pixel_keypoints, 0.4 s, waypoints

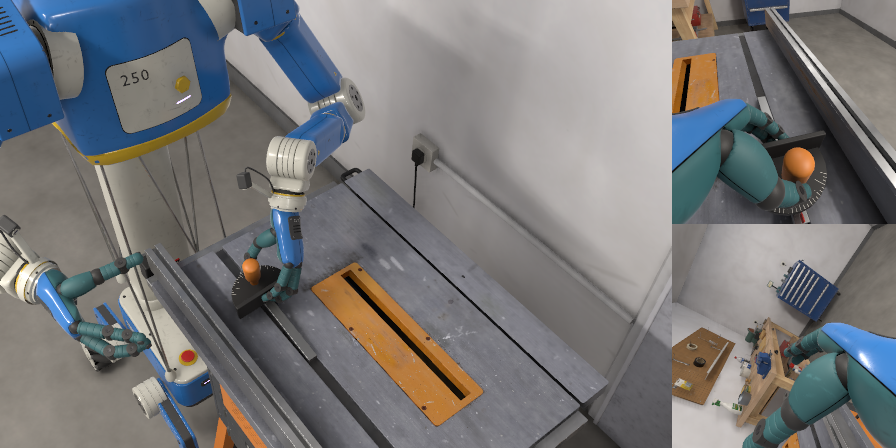R -264 99 1010, 98 -18 1, 17 86 -48, 96, tips 15 -12 123, 21 106 124, 4 106 125. L -137 97 1345, -59 67 44, -60 -74 31, 54, tips 15 -15 124, 21 -82 125, 3 -85 125. Camera 1119, 1 -67 -74

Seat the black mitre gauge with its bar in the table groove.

R212635500299553500303672500 L461517505411566501430604504t503460488i500531493m501516497
